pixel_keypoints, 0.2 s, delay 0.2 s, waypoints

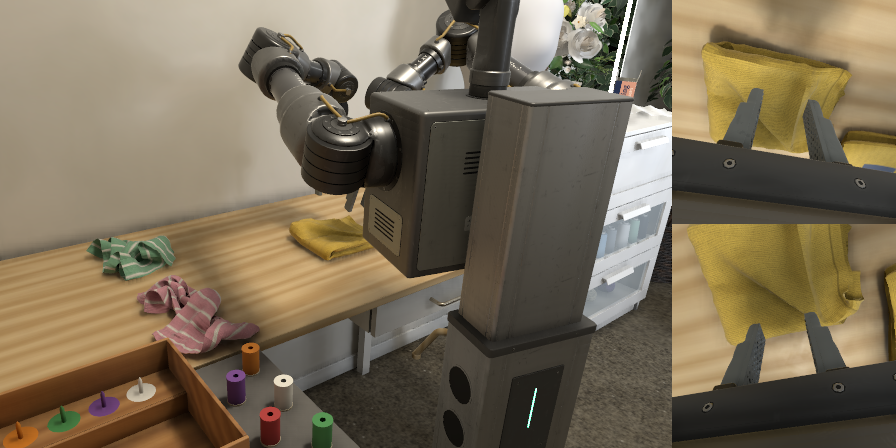R 52 -49 1384, -24 76 61, 80 -20 57, 40. L -25 -92 1477, -4 92 39, 80 -20 56, 40. Base. Camera 1392, 4 -92 -39

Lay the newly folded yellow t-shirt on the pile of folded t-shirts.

R546418521520480518541473520 L502389518511450519490457517 B500500500
